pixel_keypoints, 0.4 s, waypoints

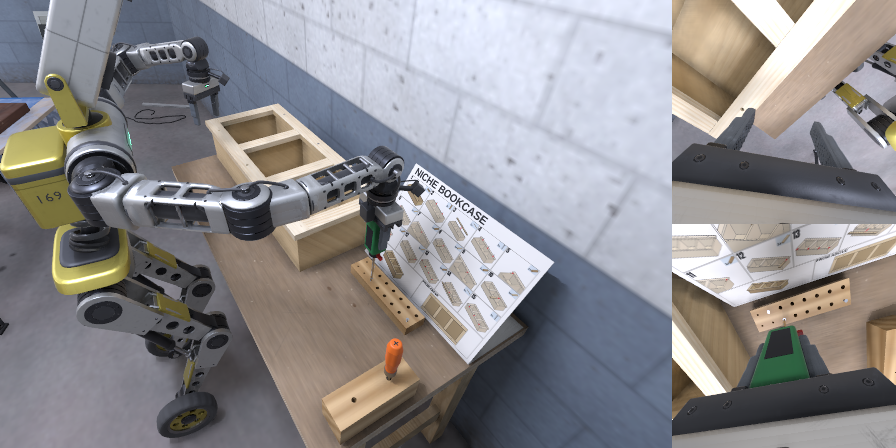R 99 34 901, -1 75 66, 46 59 -66, 42. L -428 -356 1237, -5 77 64, -47 55 -69, 78. Base. Camera 810, 1 -75 -66

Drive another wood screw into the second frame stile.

R544464504534512500545531507 L364284500 B500500500
